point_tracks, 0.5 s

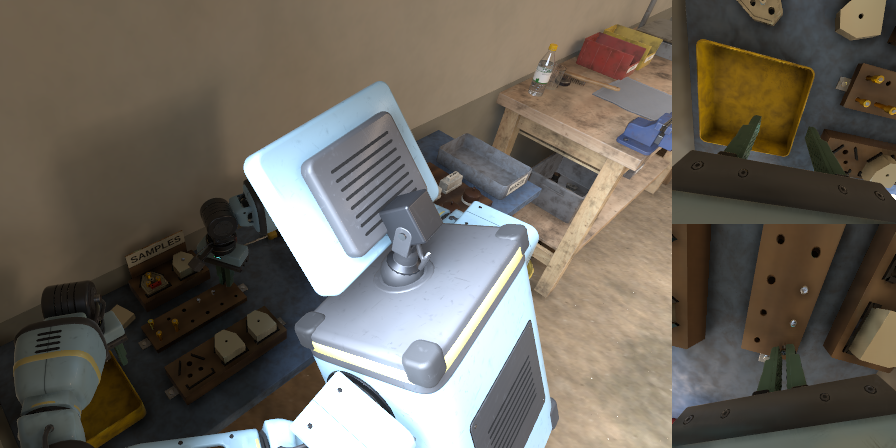R -275 140 1193, -7 73 68, -95 -26 18, 8. L -455 284 933, -7 73 68, 74 -42 53, 62. Base. Camera 973, 7 -73 -68
0: (221.3, 245.3, 1.111)
1: (230.5, 280.4, 1.190)
2: (220.5, 277.3, 1.195)
10: (85.5, 332.6, 0.852)
11: (123.6, 355.9, 0.955)
12: (81.9, 380.3, 0.912)
base: (0.000, 0.000, 0.000)

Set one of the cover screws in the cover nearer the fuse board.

0: (229.1, 239.9, 1.042)
1: (236.8, 277.1, 1.122)
2: (229.2, 274.7, 1.125)
